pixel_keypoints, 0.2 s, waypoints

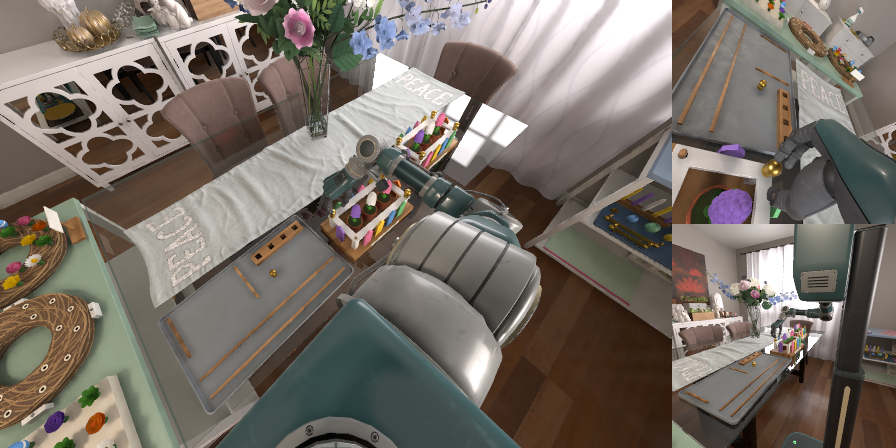R 3 -58 737, -2 48 88, -92 32 -20, 29, tips 15 25 125, 24 68 126, 6 69 126, -10 42 59, -22 41 53. Base. Head -46 60. Camera 754, 0 -49 -87

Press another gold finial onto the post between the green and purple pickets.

R503438510510469509493477507t500499500i500501500m500501500r500499504l501499503
